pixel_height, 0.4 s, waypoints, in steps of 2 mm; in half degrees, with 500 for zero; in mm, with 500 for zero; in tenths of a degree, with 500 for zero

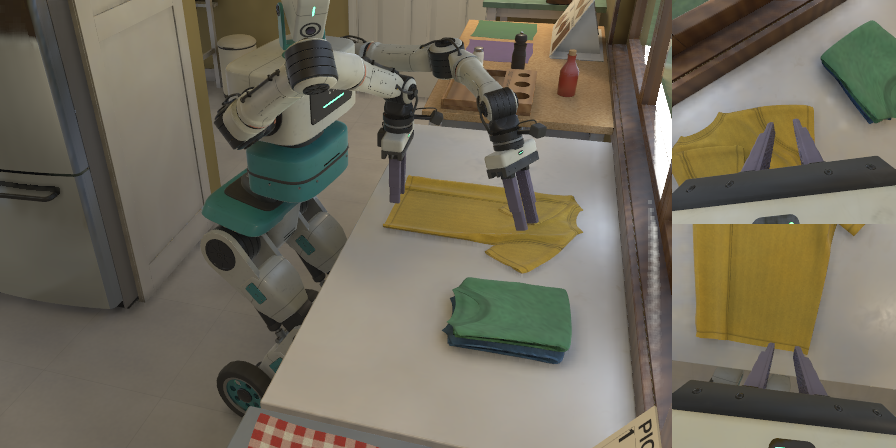R 122 772 1363, 0 100 0, -30 0 -95, 36. L 388 764 1209, 25 91 -32, -70 -6 -71, 34. Base. Camera 1601, -2 53 85, 100 3 0

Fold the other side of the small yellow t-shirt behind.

R392214394500500500499 L513248397504512495505 B500500500
